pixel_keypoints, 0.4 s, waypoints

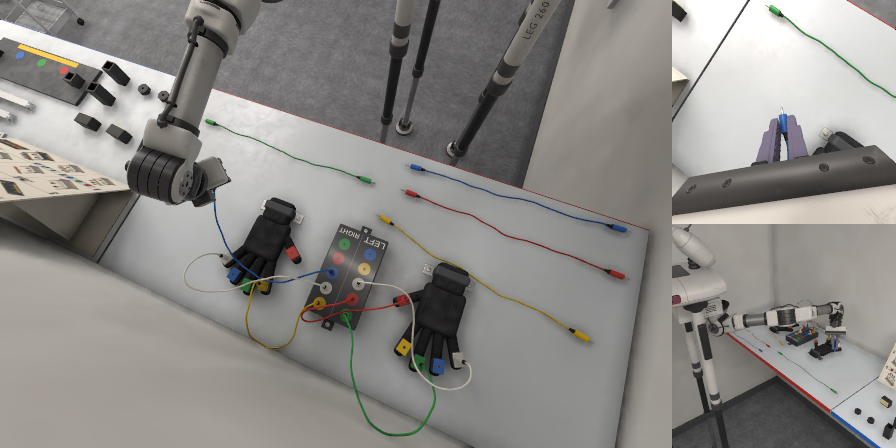R -265 -85 642, -10 -8 99, 91 -42 6, 11. Base. Camera 1534, -7 -29 -95

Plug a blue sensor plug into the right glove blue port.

R335466394365496411376494408
